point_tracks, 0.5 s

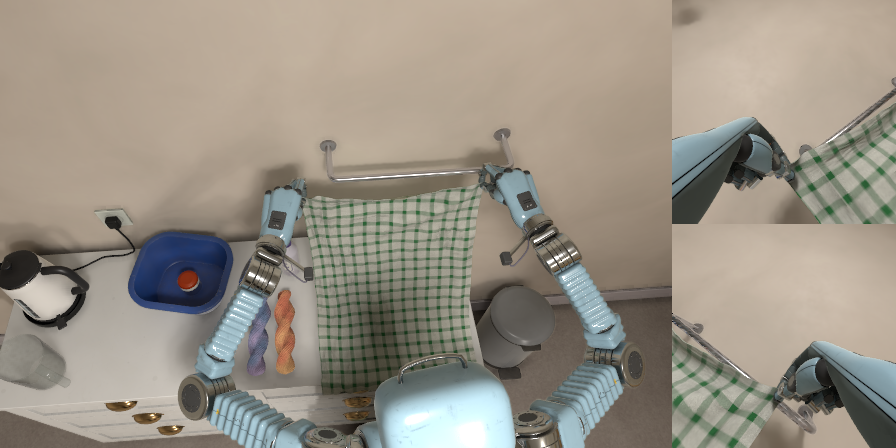R 350 -98 1162, -23 -6 97, -28 -95 -13, 0, tips 19 83 125, 19 94 128, 6 69 79, -10 65 58, -22 62 51. L -80 -64 1162, 19 -9 98, -14 98 12, 0, tips 17 -79 126, 18 -94 128, 7 -71 80, -9 -65 57, -22 -62 51. Camera 2232, -2 -52 -86
0: (513.6, 180.3, 1.046)
1: (484.9, 185.4, 1.164)
2: (482.9, 177.2, 1.161)
3: (0.019, 0.083, 0.125)
4: (0.019, 0.094, 0.128)
5: (0.006, 0.069, 0.079)
6: (-0.010, 0.065, 0.058)
7: (-0.022, 0.062, 0.051)
10: (286.2, 197.9, 1.045)
11: (300.4, 200.0, 1.163)
12: (301.5, 191.6, 1.161)
13: (0.017, -0.079, 0.126)
14: (0.018, -0.094, 0.128)
15: (0.007, -0.071, 0.080)
16: (-0.009, -0.065, 0.057)
17: (-0.022, -0.062, 0.051)

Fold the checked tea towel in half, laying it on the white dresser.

0: (514.5, 175.4, 1.039)
1: (485.7, 180.9, 1.157)
2: (483.6, 172.4, 1.154)
3: (0.018, 0.102, 0.117)
4: (0.022, 0.070, 0.118)
5: (0.007, 0.068, 0.075)
7: (-0.021, 0.062, 0.051)
10: (285.8, 194.2, 1.039)
11: (299.8, 196.2, 1.158)
12: (300.9, 187.8, 1.155)
13: (0.018, -0.098, 0.119)
14: (0.022, -0.073, 0.119)
15: (0.007, -0.070, 0.076)
16: (-0.010, -0.065, 0.057)
17: (-0.021, -0.062, 0.051)
